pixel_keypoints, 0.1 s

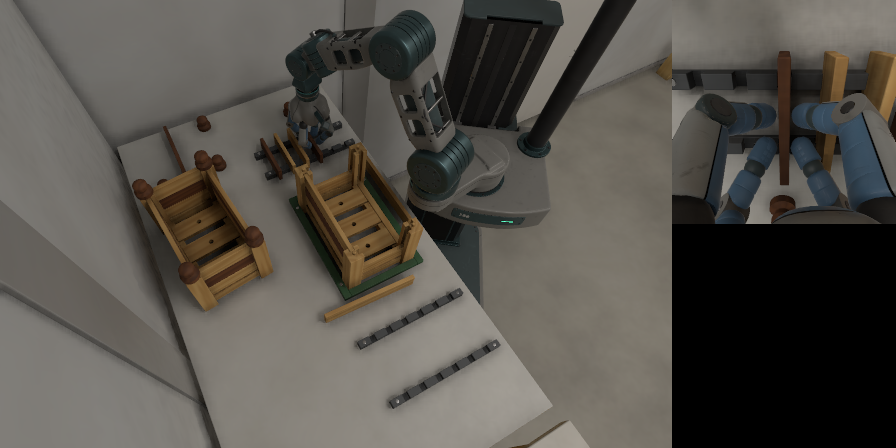R -71 -247 1229, 0 51 86, -95 -26 15, 27, tips 0 -23 158, 23 0 157, 0 23 158, -23 0 158. Base. Camera 979, 1 -51 -86

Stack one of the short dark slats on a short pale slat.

R472328508481375508468371507t500500500i500500500m500500500r500500500 B500500500
